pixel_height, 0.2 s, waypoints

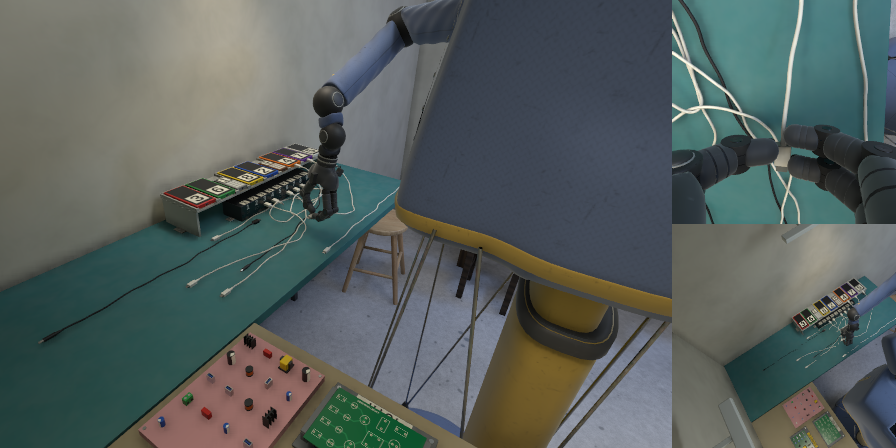R -38 567 1053, -17 99 -1, 69 11 -72, 6, tips 0 -17 158, 15 9 161, -15 14 160. Base. Camera 629, 3 49 87, 100 -5 0

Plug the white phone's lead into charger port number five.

R312204072499552500494t500512493i500489494m500489495 B500500500
